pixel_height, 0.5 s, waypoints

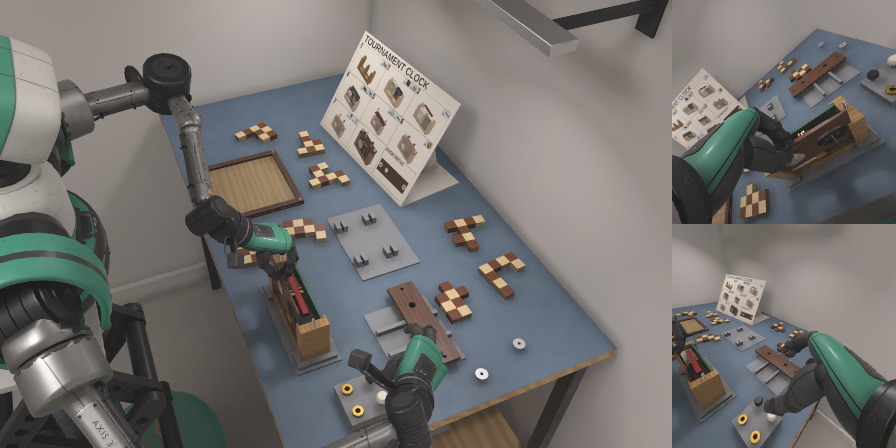R 98 889 597, -29 78 55, 66 -25 71, 80, tips 15 -1 125, 23 94 126, 6 94 125, -10 41 66, -21 39 59. L -113 950 828, 6 100 2, -93 6 -37, 0, tips 16 -40 124, 24 -54 125, 7 -54 125, -10 -43 56, -22 -42 51. Base. Camera 1096, 0 70 71, 100 0 0

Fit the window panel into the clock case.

R394353208500500500499t500500500i500500500m500500500r500500500l500500500 L281283112500500500500t503484494i499508497m499508497r500500500l501500500 B500500500
